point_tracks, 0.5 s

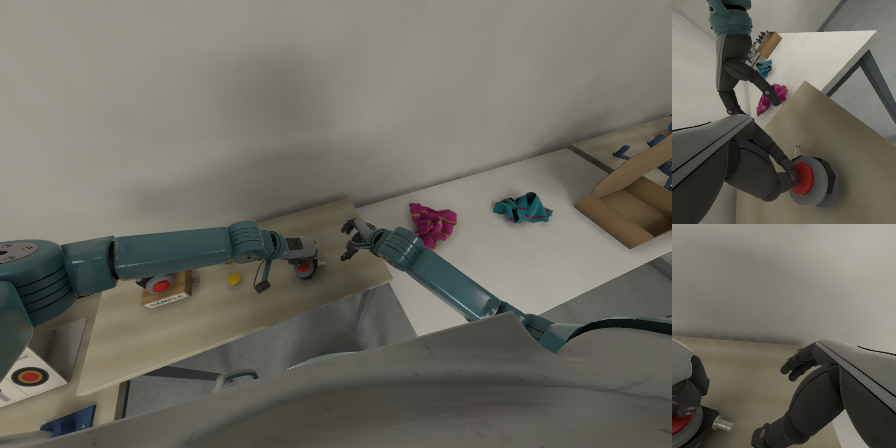R 26 55 642, -50 48 72, 8 -80 59, 76, tips 15 1 124, 22 92 125, 4 92 125. L -90 107 639, -5 48 88, -91 34 -24, 0, tips 16 -40 122, 16 -55 124, 7 -44 70. Base. Camera 652, 0 -59 -80
0: (369.9, 221.7, 0.555)
1: (343.2, 257.1, 0.613)
2: (345.1, 228.4, 0.670)
3: (0.015, 0.001, 0.124)
4: (0.022, 0.092, 0.125)
5: (0.004, 0.092, 0.125)
10: (299.7, 243.7, 0.534)
11: (300.1, 261.6, 0.637)
12: (306.7, 259.0, 0.642)
13: (0.016, -0.040, 0.122)
14: (0.016, -0.055, 0.124)
15: (0.007, -0.044, 0.070)
base: (0.000, 0.000, 0.000)

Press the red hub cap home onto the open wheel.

0: (369.8, 221.7, 0.556)
1: (343.2, 257.1, 0.613)
2: (345.1, 228.4, 0.671)
3: (0.015, 0.002, 0.124)
4: (0.021, 0.093, 0.125)
5: (0.004, 0.093, 0.125)
10: (298.4, 238.8, 0.515)
11: (295.0, 259.6, 0.615)
12: (309.7, 253.9, 0.625)
13: (0.016, -0.020, 0.124)
14: (0.015, -0.074, 0.125)
15: (0.006, -0.044, 0.072)
